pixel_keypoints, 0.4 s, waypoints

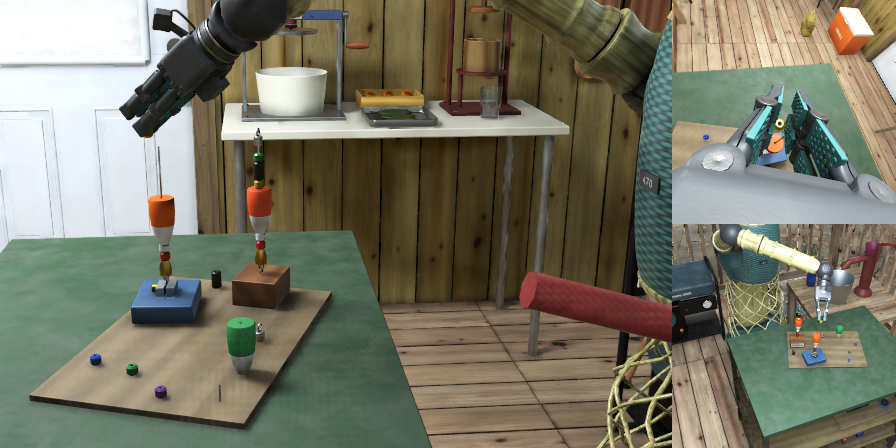R -269 -154 1215, -71 54 44, 35 -28 90, 14. Camera 531, 0 -95 -30

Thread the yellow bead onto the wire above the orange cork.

R367253507308334511320329507
